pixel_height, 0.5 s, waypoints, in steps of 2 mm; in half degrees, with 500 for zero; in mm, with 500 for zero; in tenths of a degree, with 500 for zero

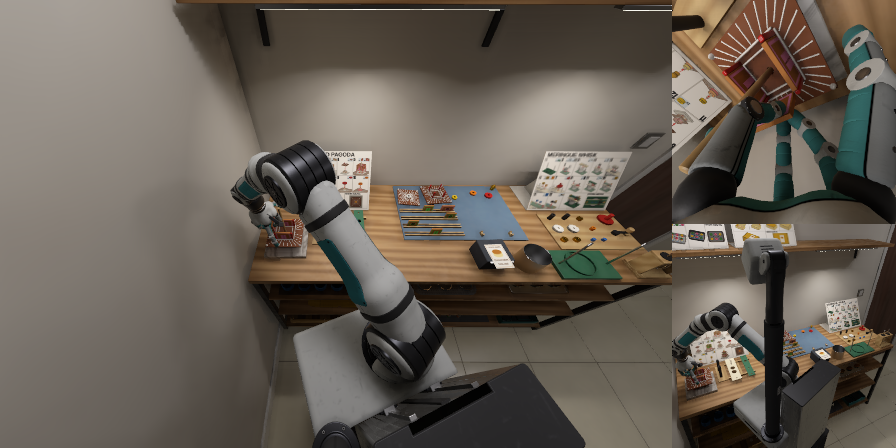R -268 742 582, 8 97 22, -100 8 1, 3, tips 0 -10 146, 89 -29 145, 6 7 147, -6 7 146, -90 -29 145. Base. Camera 1761, 0 78 62, 100 0 0

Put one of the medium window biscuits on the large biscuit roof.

R271225504497500500499t501518488i501500500m491488491r511481485l500500500 B500500500
